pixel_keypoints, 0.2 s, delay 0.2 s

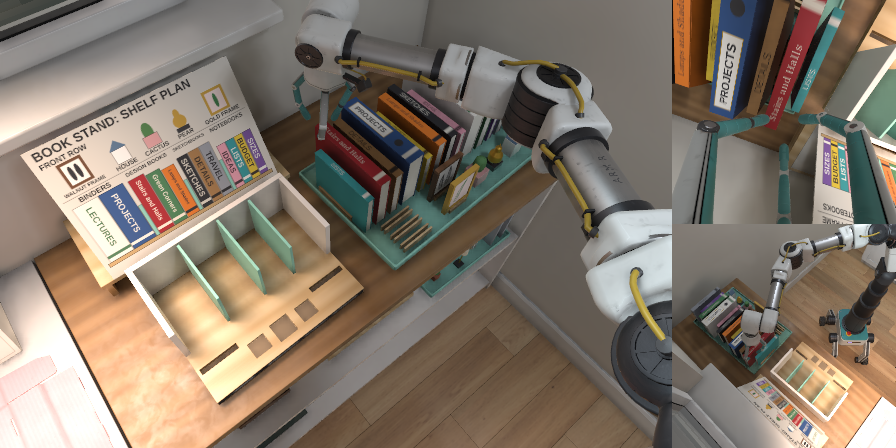R -33 -220 1068, -9 42 90, -86 43 -28, 51, tips 0 -32 200, 28 16 200, -27 16 200. Base. Camera 1007, 0 -52 -85

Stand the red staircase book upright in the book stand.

R492291515501334516474358511t500501500i500500500m500500500 B500500500
